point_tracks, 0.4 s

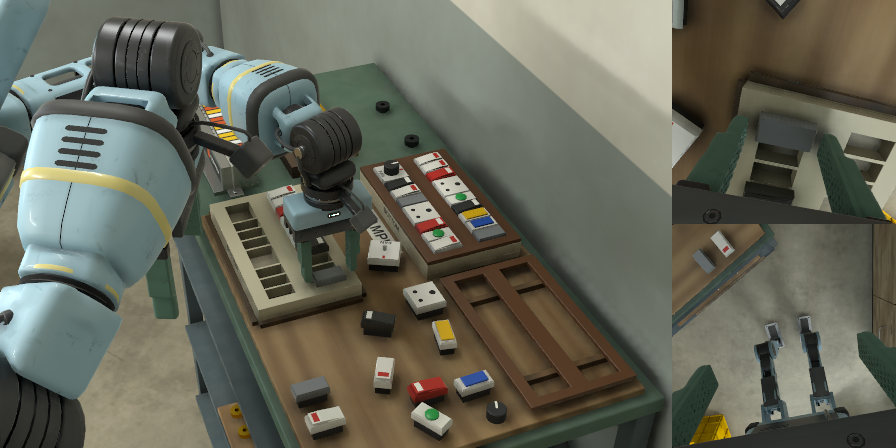R -147 36 907, 2 79 61, -7 61 -79, 110. L -10 59 1363, 2 80 60, -93 23 -28, 56. Base. Camera 934, -2 -80 -60
0: (161.6, 153.6, 0.834)
1: (190.8, 219.2, 0.959)
2: (163.6, 308.4, 0.856)
10: (326.3, 195.5, 1.291)
11: (302.8, 271.8, 1.353)
12: (353.2, 258.7, 1.374)
base: (0.000, 0.000, 0.000)

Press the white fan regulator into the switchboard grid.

0: (161.6, 153.8, 0.834)
1: (190.8, 219.4, 0.959)
2: (163.6, 308.6, 0.856)
10: (343.5, 179.2, 1.298)
11: (323.7, 260.5, 1.352)
12: (364.7, 238.5, 1.390)
